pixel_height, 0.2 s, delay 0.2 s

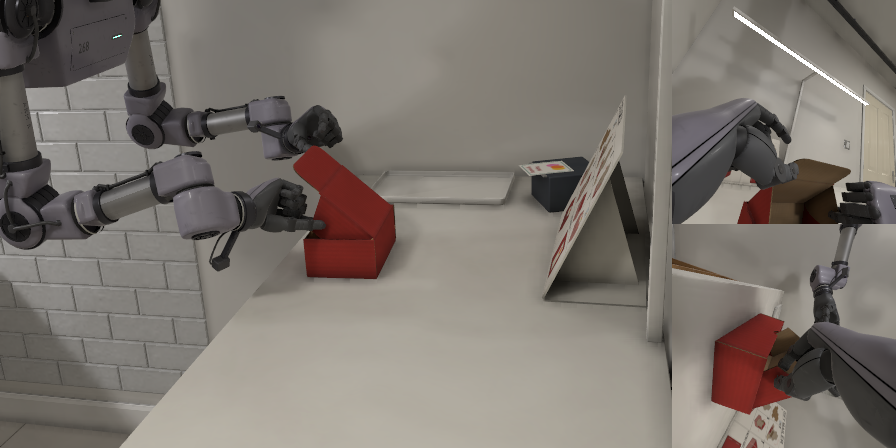R -71 489 1380, 94 33 9, -7 -8 99, 0, tips 15 40 124, 21 53 125, 5 45 63, -12 43 56, -28 40 51. L -67 392 1574, 12 17 -98, -70 71 3, 17, tips 15 -25 124, 22 -69 125, 5 -44 74, -11 -40 66, -27 -38 59. Base. Camera 588, -3 34 94, 100 8 0

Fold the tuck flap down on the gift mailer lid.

R316222099500500500500t501507497i499491497m500500500r500500500l500500500 L319145189501500503495t500497500i500504500m500500499r500500500l500500500 B500500500
